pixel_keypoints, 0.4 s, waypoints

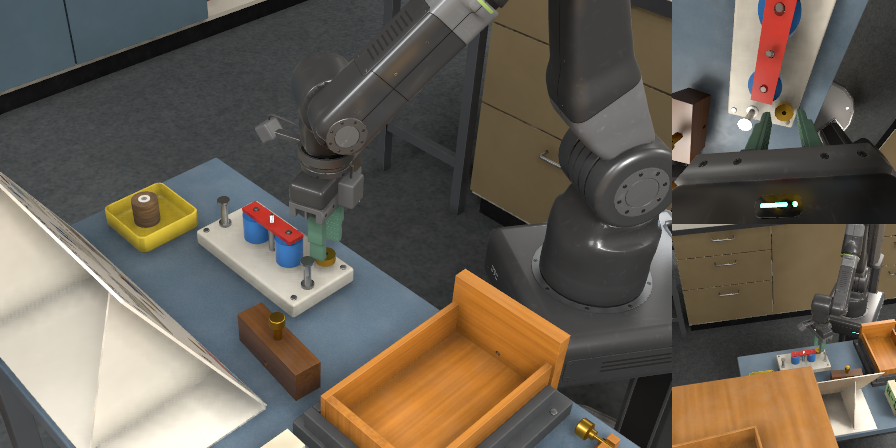R -13 23 1146, -1 79 62, 45 -55 71, 34. Camera 1641, 1 -78 -62

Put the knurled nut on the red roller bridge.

R490435514479561513498527513
